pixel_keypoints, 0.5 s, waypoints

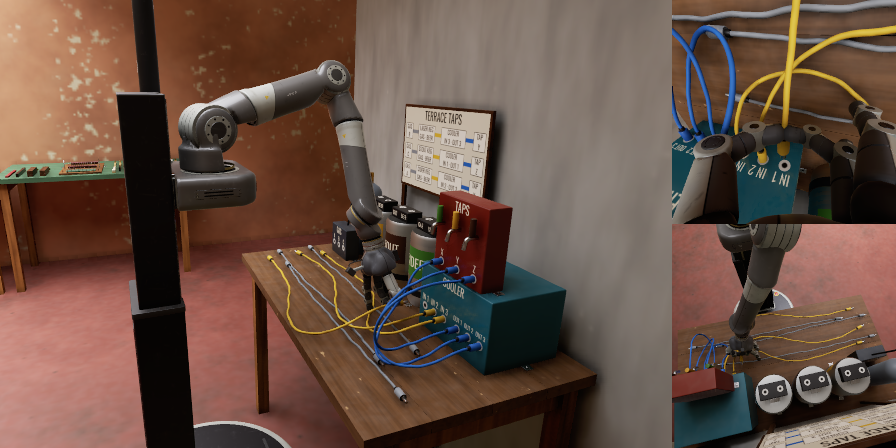R 158 237 1389, 28 96 10, -33 0 95, 0, tips 0 -11 157, 30 94 177, 0 7 160, -30 94 177. Base. Camera 696, 2 -96 -28

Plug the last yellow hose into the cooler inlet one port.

R551570508564630509561627509t500511493i500498501m500481488r500497501 B500500500
